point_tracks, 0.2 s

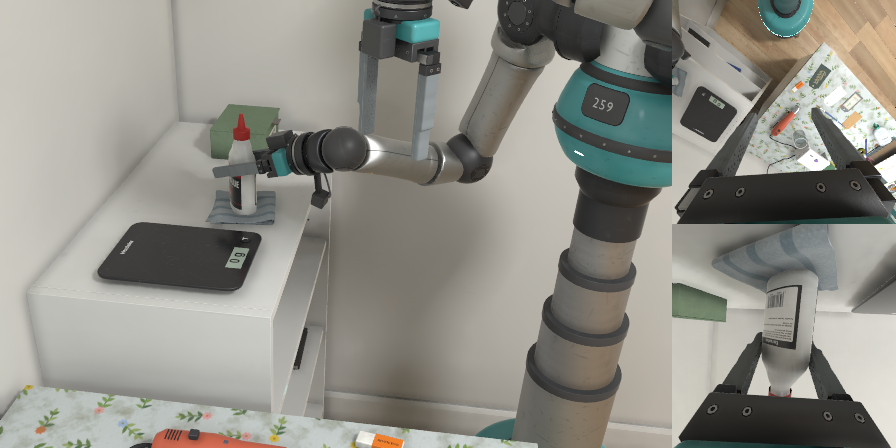R -179 -101 1289, -84 7 54, -47 42 -78, 56. L 64 -101 859, -3 88 48, 62 40 -68, 80. Camera 881, 4 -88 -48
0: (287.1, 156.1, 1.224)
1: (243.2, 156.3, 1.318)
2: (217.8, 171.9, 1.259)
10: (399.2, 29.9, 0.801)
11: (421.6, 149.1, 0.825)
12: (363.3, 121.3, 0.893)

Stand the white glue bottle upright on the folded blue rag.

0: (287.3, 158.8, 1.227)
1: (242.9, 159.3, 1.319)
2: (218.9, 174.3, 1.263)
10: (399.5, 29.8, 0.801)
11: (421.8, 149.0, 0.825)
12: (363.5, 121.2, 0.893)
